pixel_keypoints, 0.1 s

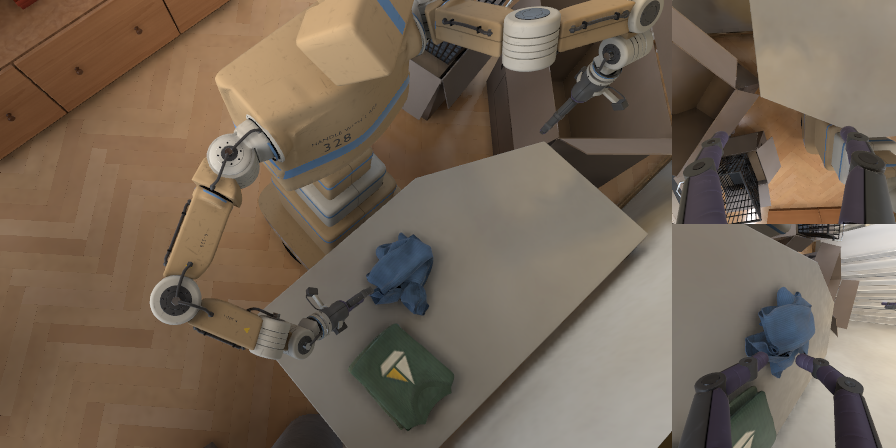R 72 180 1117, 68 -31 66, 45 -54 -71, 31, tips 0 -26 145, 0 21 145. L 557 -274 1081, 1 28 96, -76 63 -17, 126, tips 0 75 146, 0 -74 147. Base. Camera 1941, -2 -28 -96

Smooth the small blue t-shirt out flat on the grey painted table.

R493641510521616509531602503t500500501i500505501 L754287500
